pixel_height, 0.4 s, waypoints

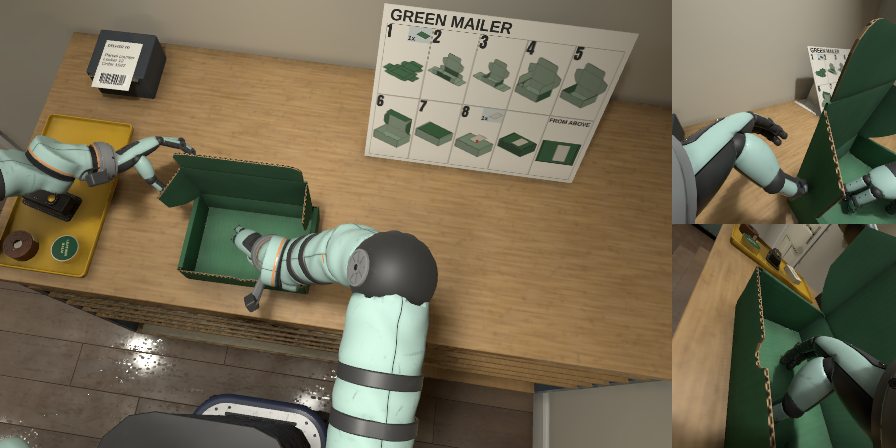R -150 936 281, -1 100 1, -68 -1 74, 59, tips 12 2 104, 18 73 105, 3 74 105. L -262 813 392, 69 67 -28, -38 0 -92, 60, tips 10 -3 104, 18 -76 105, 3 -76 105. Base. Camera 950, 0 94 35, 100 0 0

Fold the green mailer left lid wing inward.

R255257002499500500499t500503501i500502500m500501501 L201173143500500500503t506504500i500500500m500500499
